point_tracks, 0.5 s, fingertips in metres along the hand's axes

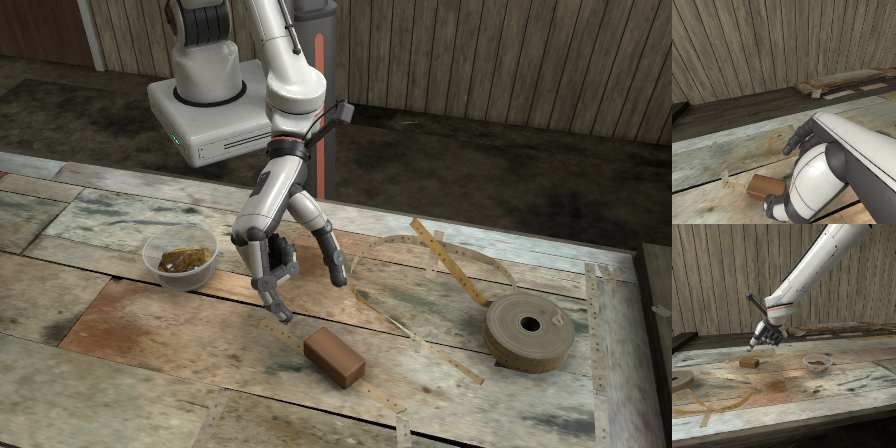R -37 96 837, 43 89 14, -73 43 -53, 51, tips 21 16 176, 21 116 178, 9 62 105, -14 58 93, -30 56 84. Camera 733, 1 -76 -64
0: (270.7, 214.8, 0.820)
1: (327.5, 279.1, 0.855)
2: (289.0, 304.3, 0.818)
3 thumb: (0.021, 0.016, 0.176)
4 index: (0.021, 0.116, 0.178)
5 middle: (0.009, 0.062, 0.105)
6 ring: (-0.014, 0.058, 0.093)
7 little: (-0.030, 0.056, 0.084)

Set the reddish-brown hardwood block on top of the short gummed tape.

0: (248.8, 182.2, 0.824)
1: (305.8, 247.3, 0.862)
2: (266.9, 271.1, 0.824)
